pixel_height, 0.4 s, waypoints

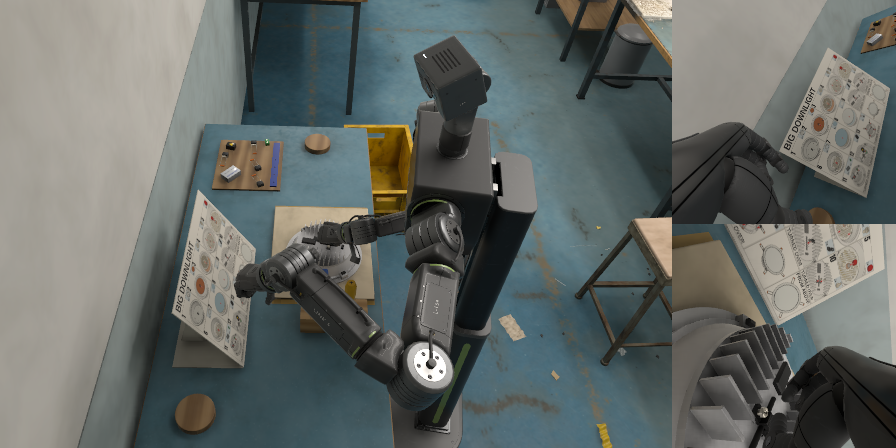R 42 1337 1151, 2 88 48, -99 -6 15, 6, tips 15 26 90, 15 53 92, 6 36 62, -8 34 55, -18 33 50. L -115 989 702, 0 100 0, 84 0 -54, 25, tips 13 -13 105, 13 -65 105, 5 -36 63, -8 -34 55, -18 -33 50. Base. Camera 1410, 4 74 68, 100 -5 0

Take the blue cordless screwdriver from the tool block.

R327240083467498505501t500500500i500500500m500500499r500500500l500500499 L257293421500500500501t500500500m499500500r500501500l500500500 B500500500
